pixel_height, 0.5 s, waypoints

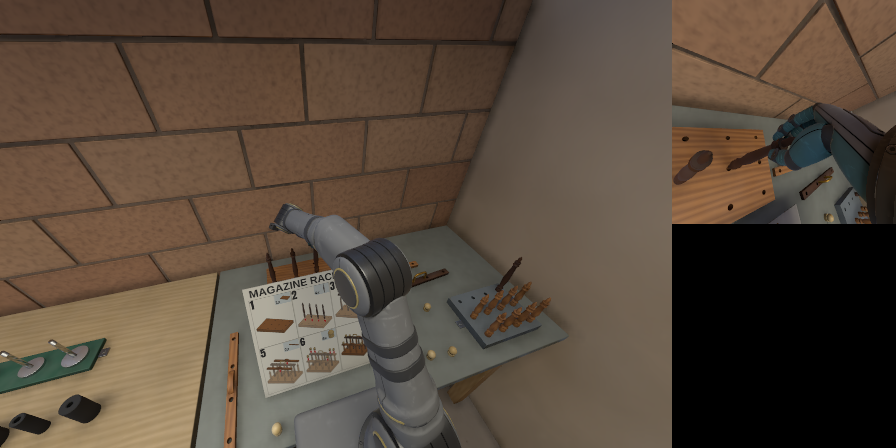R -72 516 562, 2 100 5, 47 -5 88, 11, tips 13 27 104, 20 51 105, 5 51 104. Base. Camera 720, 0 61 79, 100 0 0

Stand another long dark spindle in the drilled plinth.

R314244197500500500489t501508498i499495498m500498499 B500500500
